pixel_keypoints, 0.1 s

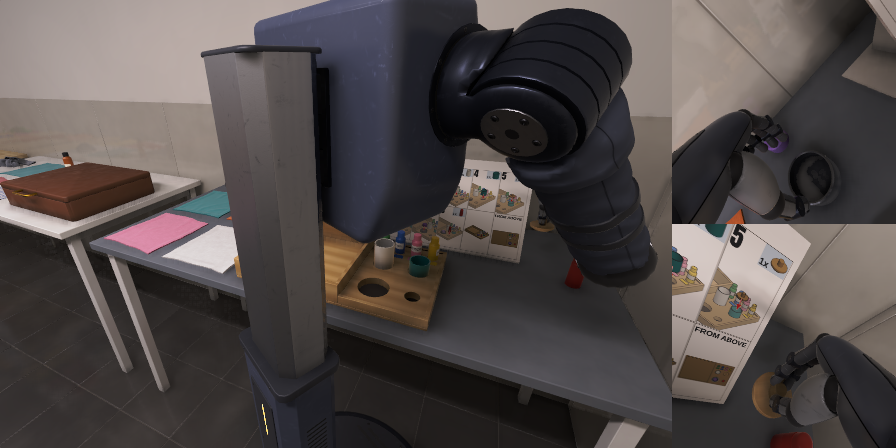R 569 -16 875, 5 88 47, 68 -38 63, 9, tips 15 33 125, 24 56 126, 7 58 125, -10 43 56, -22 42 51. L 29 -106 1203, 2 90 44, -64 35 -69, 72, tips 15 -3 124, 21 -90 125, 4 -91 126, -13 -91 122, -27 -91 109. Base. Camera 534, -2 -90 -43

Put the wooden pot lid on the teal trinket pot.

R700430492688495495689490490t503514496i498491497m500494497r500499500l501499501 L506410500500461503513452497t500501500m500500500l500498500 B500500500
